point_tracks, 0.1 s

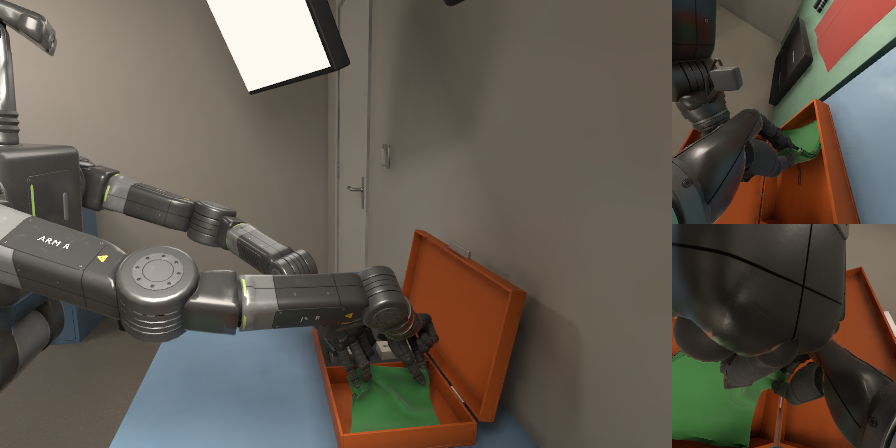R 148 261 798, 43 89 16, 13 -24 96, 3, tips 16 30 125, 24 49 125, 7 49 126, -10 41 61, -21 40 55. L 38 264 782, 44 88 16, -42 4 91, 2, tips 14 -34 125, 24 -50 126, 6 -53 127, -10 -41 61, -21 -40 55. Base. Camera 1267, 0 -98 -19
0: (390.7, 312.5, 0.779)
1: (419.0, 374.2, 0.787)
2: (418.4, 367.0, 0.810)
3: (0.016, 0.030, 0.125)
4: (0.024, 0.049, 0.125)
5: (0.007, 0.049, 0.126)
6: (-0.010, 0.041, 0.061)
7: (-0.021, 0.040, 0.055)
10: (325.9, 316.9, 0.762)
11: (354.1, 373.9, 0.792)
12: (359.9, 377.2, 0.772)
13: (0.014, -0.034, 0.125)
14: (0.024, -0.050, 0.126)
15: (0.006, -0.053, 0.127)
16: (-0.010, -0.041, 0.061)
17: (-0.021, -0.040, 0.055)
base: (0.000, 0.000, 0.000)

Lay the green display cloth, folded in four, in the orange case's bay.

0: (387.4, 318.2, 0.800)
1: (414.7, 376.7, 0.813)
2: (414.2, 370.3, 0.832)
3: (0.015, 0.037, 0.123)
4: (0.023, 0.047, 0.124)
5: (0.006, 0.045, 0.124)
6: (-0.010, 0.041, 0.060)
10: (324.4, 322.2, 0.783)
11: (351.6, 376.6, 0.815)
12: (356.7, 380.0, 0.797)
13: (0.016, -0.043, 0.124)
14: (0.023, -0.047, 0.125)
15: (0.006, -0.048, 0.124)
